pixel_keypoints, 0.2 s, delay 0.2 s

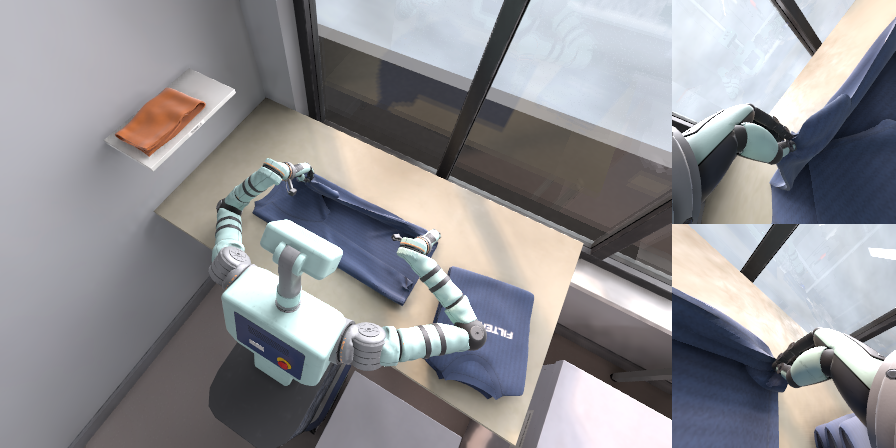R 336 65 1206, 22 31 92, 76 -64 4, 0, tips 13 43 100, 18 44 104, 3 44 104. L -107 -166 1263, 13 36 92, -68 71 -18, 0, tips 15 -39 102, 18 -51 106, 5 -45 104. Base. Camera 1151, -3 -46 -89

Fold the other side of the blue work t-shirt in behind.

R595510497590527498594522498t505524483i498478487m501489494 L463408500t503470479i498527486m500510495 B500500500
